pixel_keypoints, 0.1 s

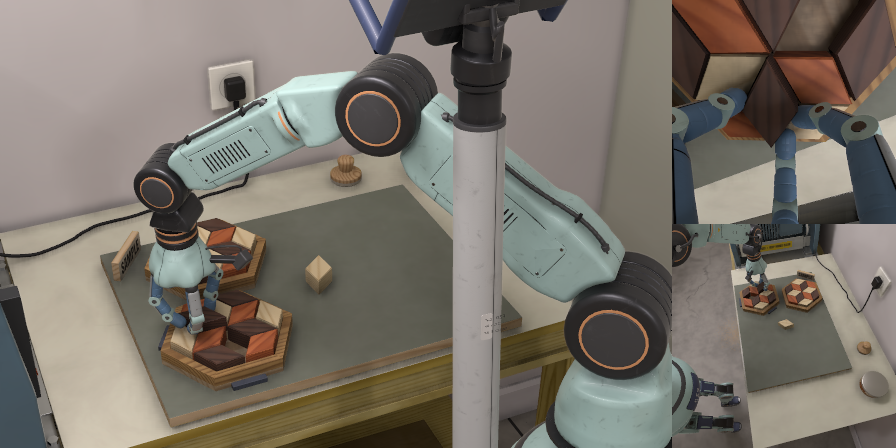R -215 141 1659, 5 81 58, -59 49 -64, 31, tips 0 -41 147, 11 9 145, -12 9 145. Base. Camera 1111, -1 -83 -55

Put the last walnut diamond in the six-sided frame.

R345545500363631497346651503t500500500i499499499m501499499 B500500500
